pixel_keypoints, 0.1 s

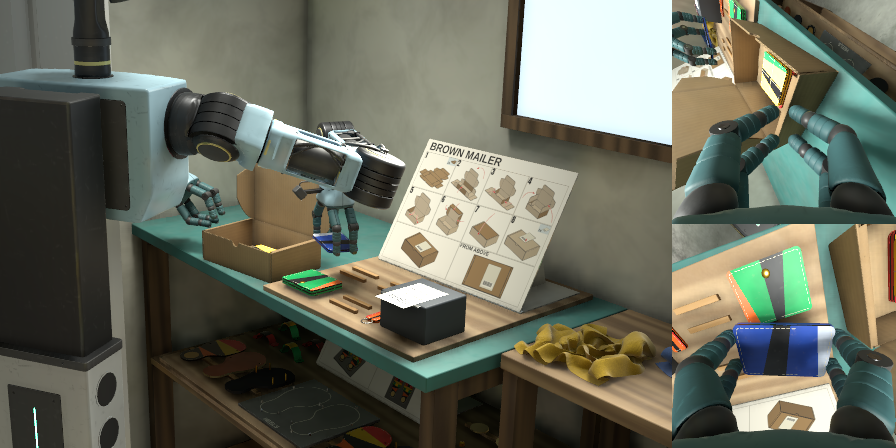R -3 34 2013, -1 95 31, -38 -29 88, 95, tips 19 -56 131, 19 55 131, -19 55 132, -19 -57 132. L -288 -17 2239, 75 66 -11, -56 71 43, 9, tips 19 13 131, 19 -13 131, -19 -13 131, -19 13 131. Base. Camera 1561, 2 -96 -28

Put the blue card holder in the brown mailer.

R471434517482524522461504512t500509502i500487502m500487501r500510502 L340438500373496501381479499t500500500i500499500m500500500r500500500
